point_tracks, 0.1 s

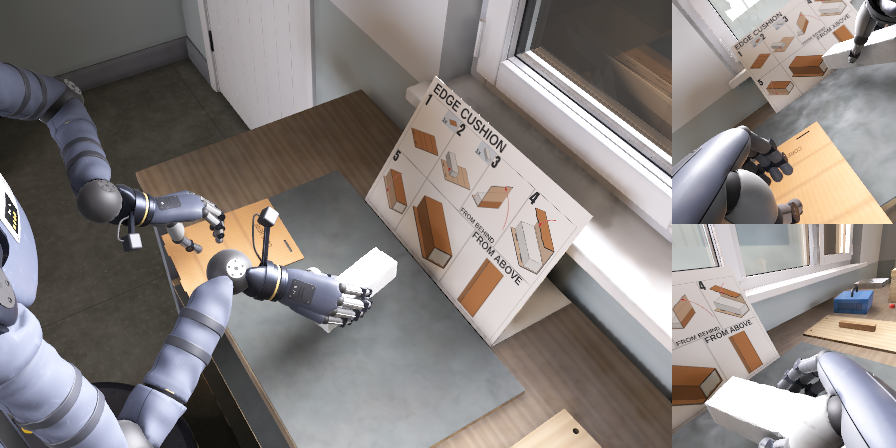R 23 110 1234, 54 7 84, 79 32 -53, 54, tips 15 11 125, 21 80 126, 4 80 125, -12 77 122, -27 76 109. L -242 33 1339, 30 59 75, -85 52 -7, 27, tips 15 -26 124, 21 -68 125, 4 -68 125, -12 -69 122, -28 -71 109. Camera 1091, 0 -67 -74
0: (309.3, 286.7, 1.133)
1: (331.8, 278.8, 1.254)
2: (365.9, 294.7, 1.214)
3: (0.015, 0.011, 0.125)
4: (0.021, 0.080, 0.126)
5: (0.004, 0.080, 0.125)
6: (-0.012, 0.077, 0.122)
7: (-0.027, 0.076, 0.109)
10: (176.0, 201.2, 1.249)
11: (195.1, 247.1, 1.337)
12: (216.7, 234.1, 1.340)
13: (0.015, -0.026, 0.124)
14: (0.021, -0.068, 0.125)
15: (0.004, -0.068, 0.125)
16: (-0.012, -0.069, 0.122)
17: (-0.028, -0.071, 0.109)

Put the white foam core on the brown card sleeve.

0: (299.8, 273.6, 1.146)
1: (310.4, 263.8, 1.271)
2: (347.5, 271.0, 1.244)
3: (0.016, 0.012, 0.125)
4: (0.021, 0.078, 0.125)
10: (141.9, 216.6, 1.234)
11: (171.8, 257.9, 1.325)
12: (191.9, 243.1, 1.323)
14: (0.021, -0.067, 0.126)
17: (-0.027, -0.070, 0.109)
